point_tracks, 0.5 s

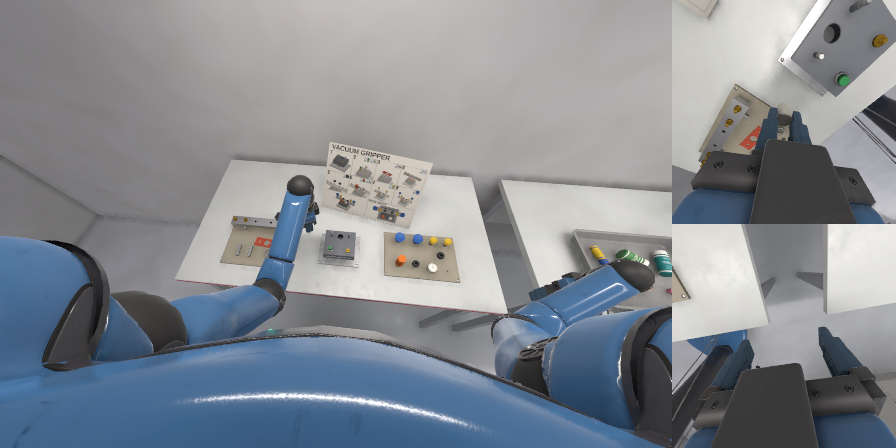R 689 237 725, 0 51 86, 99 9 -5, 94. L -105 7 859, 0 51 86, 35 81 -48, 20. Base. Head 6 59. Camera 894, 0 -51 -86
0: (585.3, 286.5, 0.622)
1: (531.3, 294.9, 0.728)
2: (568.4, 298.6, 0.722)
10: (303.6, 206.8, 0.756)
11: (308.8, 229.1, 0.850)
12: (305.7, 220.7, 0.869)
base: (0.000, 0.000, 0.000)
head: (0.103, 1.033)

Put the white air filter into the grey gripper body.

0: (585.3, 286.5, 0.622)
1: (531.3, 294.8, 0.728)
2: (568.4, 298.6, 0.722)
10: (336.1, 208.3, 0.754)
11: (336.8, 228.5, 0.852)
12: (335.4, 224.0, 0.862)
